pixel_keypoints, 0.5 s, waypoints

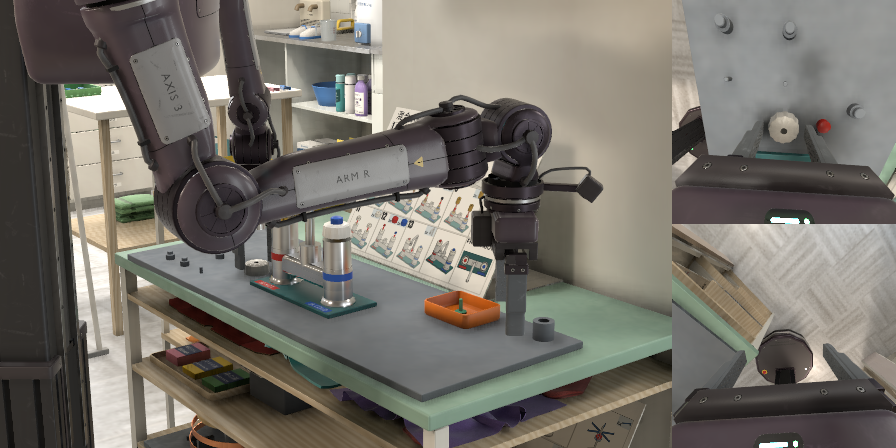R 202 97 1306, 1 97 25, -4 25 -97, 110. L -143 62 2007, 2 97 25, 80 -16 57, 58. Base. Camera 608, -2 -97 -25

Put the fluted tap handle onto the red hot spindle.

R674474500665597500677651500 L418461501438553501402564501 B500500499
